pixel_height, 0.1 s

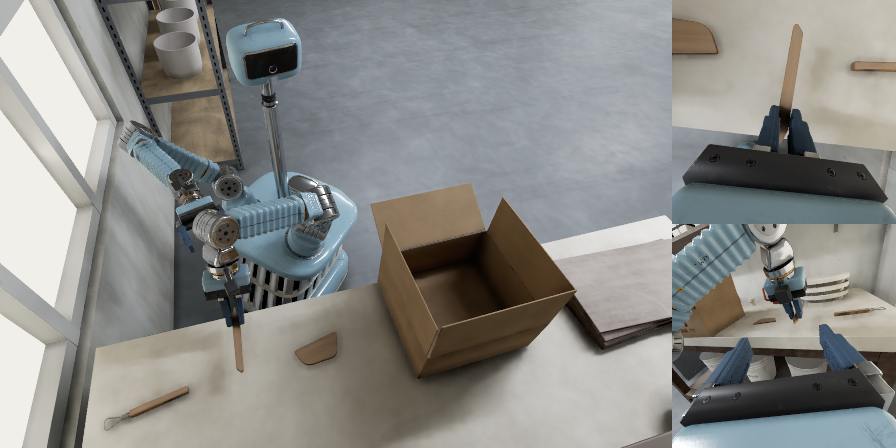R -319 766 598, 53 0 -85, -85 -1 -53, 94. L -229 800 393, 6 90 -44, -97 -5 -24, 17. Camera 860, 0 77 64, 100 0 0

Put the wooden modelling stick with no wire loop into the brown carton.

R209236094 L249303099490481501495
